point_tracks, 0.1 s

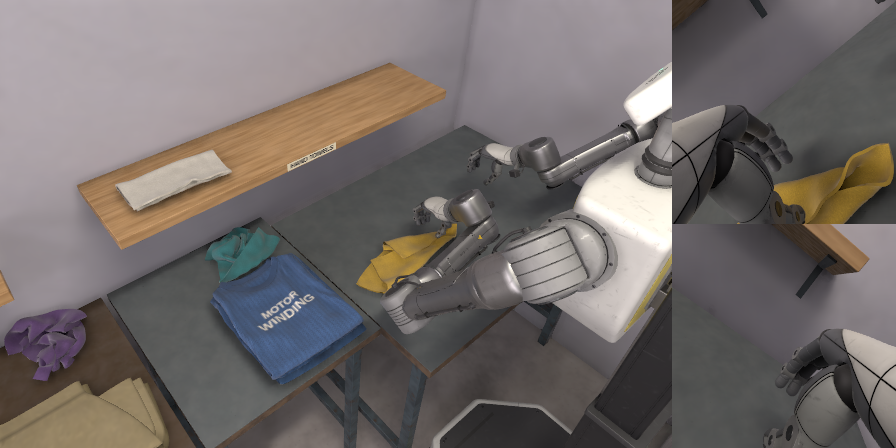R 447 -154 1623, -20 55 81, -61 -72 33, 45, tips 14 20 134, 25 81 135, 7 81 135, -11 82 132. L 288 7 1554, -8 64 77, 54 67 -51, 46, tips 13 -20 134, 25 -82 136, 7 -82 135, -12 -83 131. Base. Camera 1139, 0 -74 -67
0: (495.8, 148.1, 1.526)
1: (485.6, 180.8, 1.612)
2: (471.1, 166.4, 1.634)
3: (0.014, 0.020, 0.134)
4: (0.025, 0.081, 0.135)
5: (0.007, 0.081, 0.135)
6: (-0.011, 0.082, 0.132)
10: (440.8, 198.3, 1.462)
11: (438.5, 232.9, 1.537)
12: (424.6, 218.0, 1.570)
13: (0.013, -0.020, 0.134)
14: (0.025, -0.082, 0.136)
15: (0.007, -0.082, 0.135)
16: (-0.012, -0.083, 0.131)
base: (0.000, 0.000, 0.000)

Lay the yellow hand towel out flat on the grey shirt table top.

0: (492.5, 154.4, 1.527)
1: (482.9, 186.7, 1.613)
2: (468.7, 173.2, 1.635)
3: (0.014, 0.021, 0.134)
4: (0.025, 0.080, 0.135)
5: (0.007, 0.080, 0.135)
6: (-0.011, 0.080, 0.132)
10: (435.4, 201.4, 1.453)
11: (433.1, 236.3, 1.528)
12: (418.9, 221.0, 1.562)
13: (0.014, -0.019, 0.134)
14: (0.025, -0.082, 0.135)
